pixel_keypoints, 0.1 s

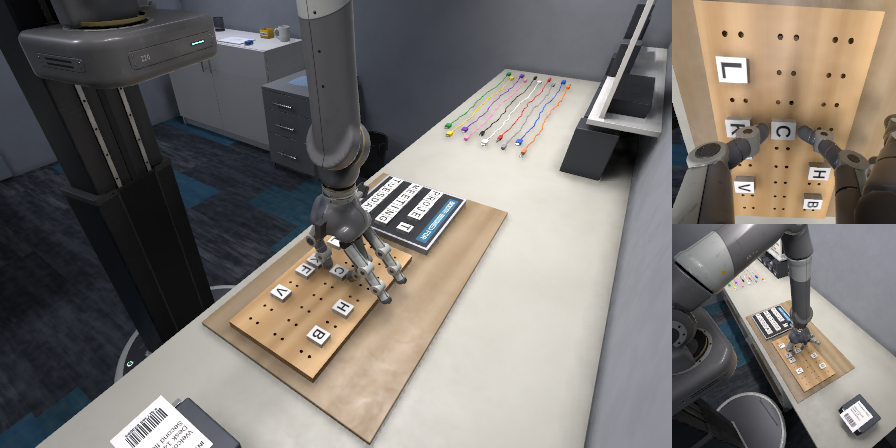R 8 89 782, 1 79 61, 81 35 -47, 38, tips 0 -32 176, 30 124 157, 0 29 178, -30 124 157. Camera 1373, -2 -80 -60

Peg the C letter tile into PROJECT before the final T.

R502493500493555498513569502t500502500i500499501m500498500r500500501
